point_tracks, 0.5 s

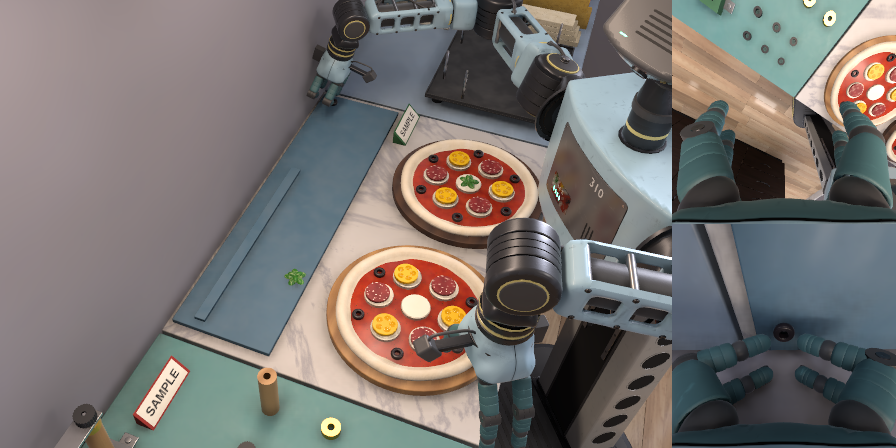R -26 -285 1550, -26 59 77, -37 68 -64, 22, tips 19 -19 109, 19 19 110, -19 19 109, -19 -19 109. L 166 188 779, -2 68 73, -22 -72 66, 112, tips 19 66 131, 19 -66 131, -19 -66 131, -19 66 131. Base. Camera 964, 2 -68 -73
0: (337.2, 56.5, 1.458)
1: (327.0, 92.3, 1.564)
2: (320.0, 102.6, 1.537)
3: (0.019, -0.019, 0.109)
4: (0.019, 0.019, 0.110)
5: (-0.019, 0.019, 0.109)
6: (-0.019, -0.019, 0.109)
10: (500.7, 328.6, 0.691)
11: (460.7, 340.0, 0.823)
12: (502.3, 441.8, 0.736)
13: (0.019, 0.066, 0.131)
14: (0.019, -0.066, 0.131)
15: (-0.019, -0.066, 0.131)
16: (-0.019, 0.066, 0.131)
base: (0.000, 0.000, 0.000)

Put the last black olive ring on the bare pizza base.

0: (336.7, 58.3, 1.462)
1: (325.7, 95.1, 1.564)
2: (320.4, 103.0, 1.543)
3: (0.019, -0.014, 0.109)
4: (0.019, 0.013, 0.110)
5: (-0.019, 0.014, 0.109)
6: (-0.019, -0.014, 0.109)
10: (500.7, 328.6, 0.691)
11: (460.6, 340.0, 0.823)
12: (502.2, 441.8, 0.736)
